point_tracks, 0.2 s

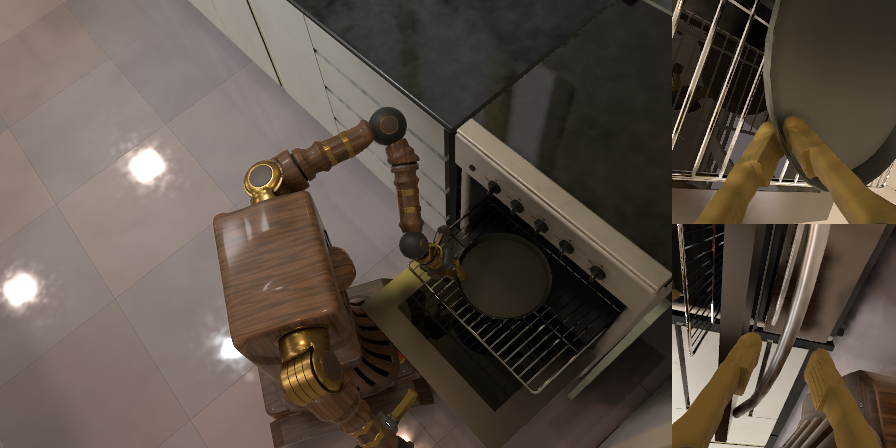R 217 503 1642, 65 -70 30, 12 49 86, 38. L 331 138 1539, 66 41 63, 74 -18 -65, 2. Camera 2039, -18 -45 -88
0: (384.1, 430.0, 1.605)
1: (409.8, 394.2, 1.617)
2: (410.0, 398.7, 1.667)
10: (432.5, 257.3, 1.464)
11: (460.3, 273.3, 1.532)
12: (453.2, 274.3, 1.547)

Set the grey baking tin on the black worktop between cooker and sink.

10: (421.8, 254.5, 1.422)
11: (452.2, 272.7, 1.485)
12: (445.9, 273.3, 1.499)
